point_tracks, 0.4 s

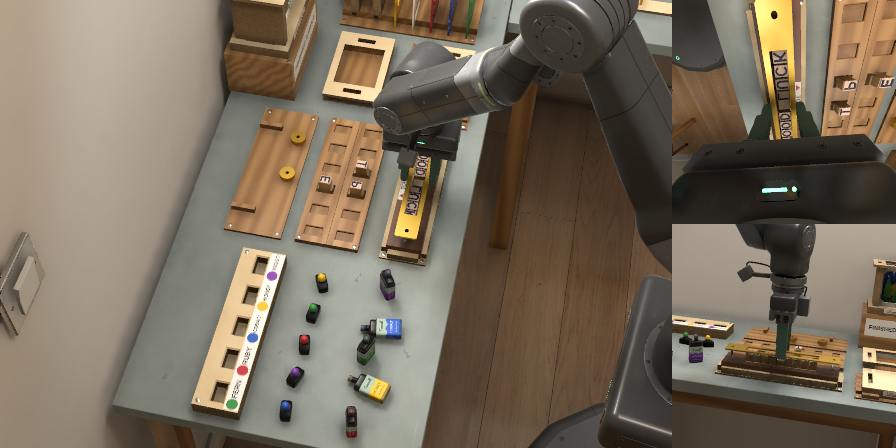R 129 -78 1738, 2 57 82, -98 -17 14, 33. Camera 1432, -2 -58 -82
0: (421.7, 123.0, 1.640)
1: (435.1, 175.9, 1.734)
2: (401.2, 170.3, 1.742)

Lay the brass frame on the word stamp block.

0: (420.8, 126.4, 1.646)
1: (423.6, 177.3, 1.742)
2: (411.0, 175.1, 1.745)
